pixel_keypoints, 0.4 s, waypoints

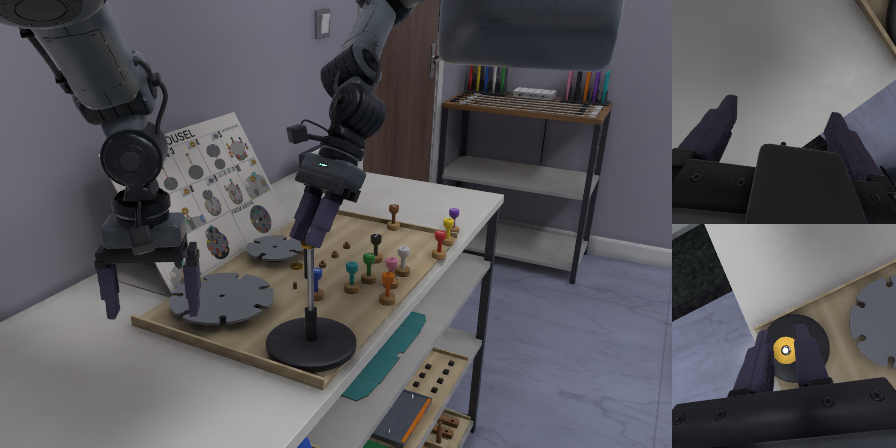R -44 18 976, -37 93 -6, -72 -25 65, 25. L -240 107 840, 0 93 38, 100 -2 7, 94. Base. Camera 1420, 0 -92 -38

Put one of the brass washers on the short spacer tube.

R500416502476526512467520496 L308493500362616500274621501 B499500500
